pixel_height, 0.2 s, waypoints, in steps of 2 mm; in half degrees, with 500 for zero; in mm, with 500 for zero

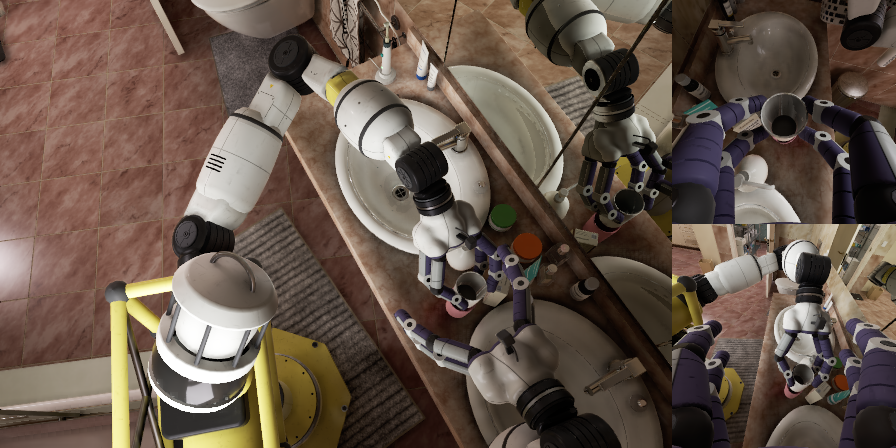R 172 1006 240, -39 44 81, 86 -14 50, 202, tips 29 -117 235, 29 116 235, -29 116 235, -29 -116 235. L 234 1220 308, 36 72 -59, -86 0 -52, 52, tips 30 39 234, 29 -39 234, -29 -38 234, -29 39 234. Camera 2204, -6 93 36, 100 7 0

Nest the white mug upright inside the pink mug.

R458293599 L467288485500500500486t500490498i500517495m500516495r500483495
